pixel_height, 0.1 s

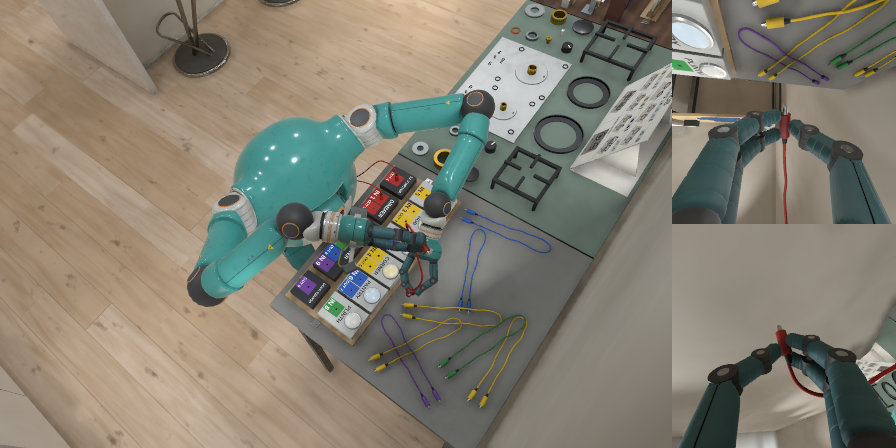R 36 863 423, 97 12 -18, -6 94 33, 3, tips 0 -10 145, 12 10 147, -12 9 146. L 37 1312 501, -31 54 -78, 91 -6 -41, 6, tips 0 13 145, 12 -11 146, -12 -10 146. Base. Camera 1475, -12 87 48, 99 13 0

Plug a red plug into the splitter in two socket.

R415237625497501500497t500516492i500485494m500488495 L411290154503496506494t500485493i500511495m500514493
